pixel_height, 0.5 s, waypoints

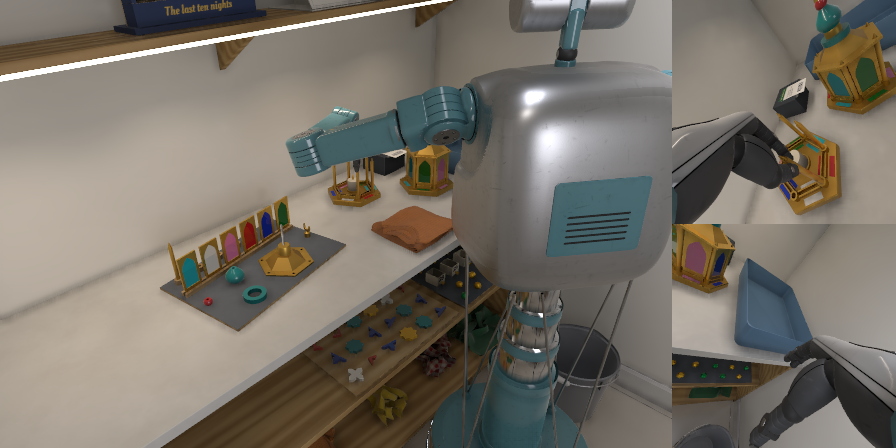R 662 591 1333, 0 100 0, -8 0 100, 96, tips 15 -12 123, 21 106 124, 4 106 125. L 33 599 1408, 2 100 7, -14 7 -99, 0, tips 16 -36 124, 17 -56 126, 6 -45 63. Base. Camera 733, -3 50 87, 100 6 0

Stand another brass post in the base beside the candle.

L356167128500500500500t502486496i502515494m500500500 B500500500
